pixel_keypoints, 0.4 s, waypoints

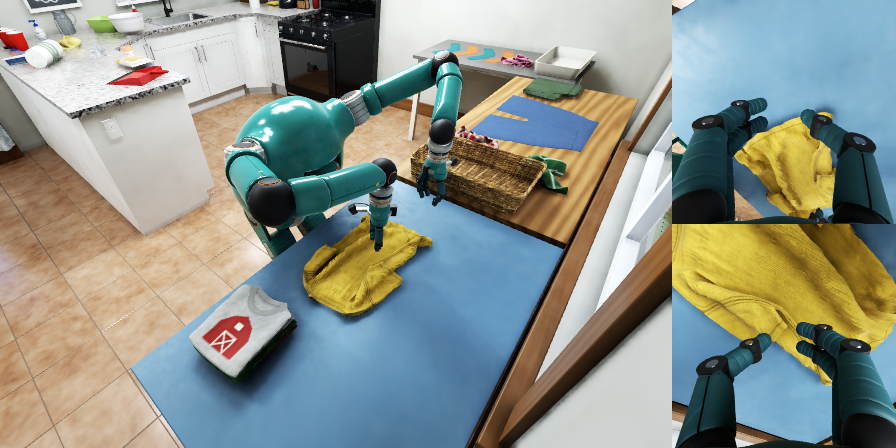R 119 50 965, 3 75 66, 4 -66 75, 27, tips 0 -23 145, 12 21 146, -12 21 146. L 313 -89 1107, 4 75 66, 40 60 -69, 36, tips 0 27 145, 12 -26 147, -12 -26 147. Base. Camera 1574, -3 -75 -66

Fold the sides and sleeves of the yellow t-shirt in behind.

R552489484546544490551531480t500500500i500500500m500500500 L600429471598485467589466477t500500500i500499500m500500500
